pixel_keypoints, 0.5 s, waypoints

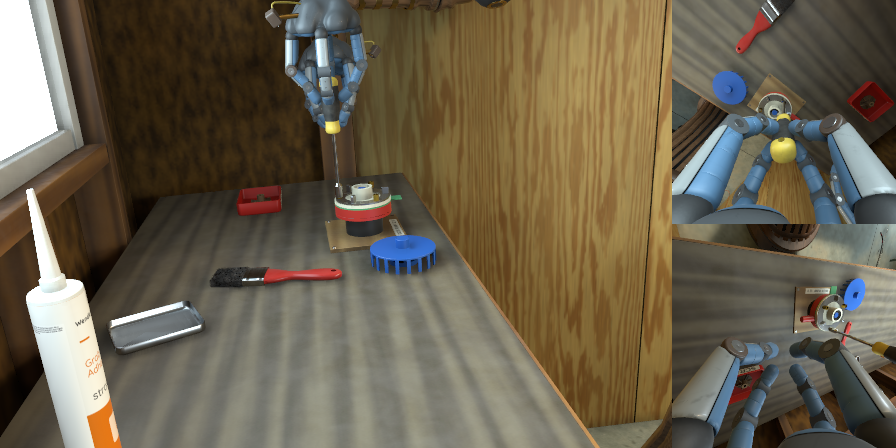R -5 -234 1418, 11 99 -11, -68 -1 -74, 30, tips 0 -25 179, 24 0 179, 0 25 179, -25 0 179. L -12 -240 1190, 9 94 32, -99 7 8, 27, tips 0 23 178, 23 0 177, -1 -24 178, -24 0 177. Base. Camera 1383, -9 -94 -32

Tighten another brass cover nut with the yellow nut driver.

R491264500505344502488339498t500501500i500500500m500500500r500500500 L487205500484305514503307486t500501500i501500500m500498500r499500500 B500500500
